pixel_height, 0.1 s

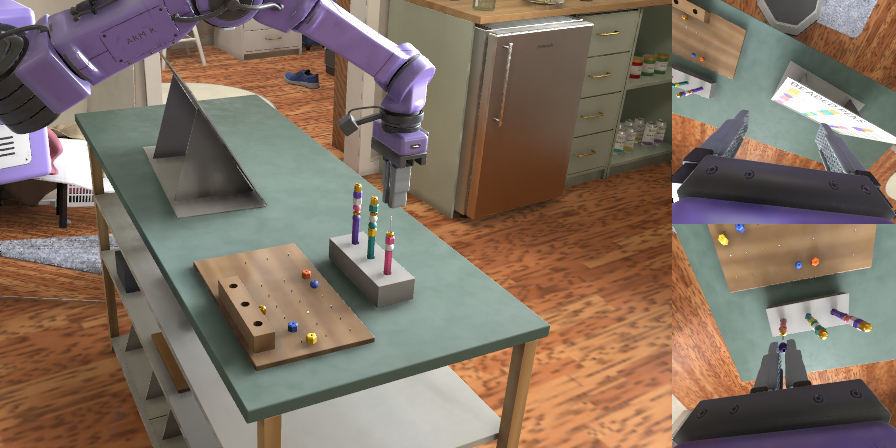R 116 534 1170, 0 100 0, -44 0 90, 11. L -221 318 1485, 0 100 1, -63 0 77, 94. Base. Camera 721, 2 45 89, 100 -4 0

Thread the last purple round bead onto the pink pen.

R395197187500500500498 L211017402500500500500 B500500500
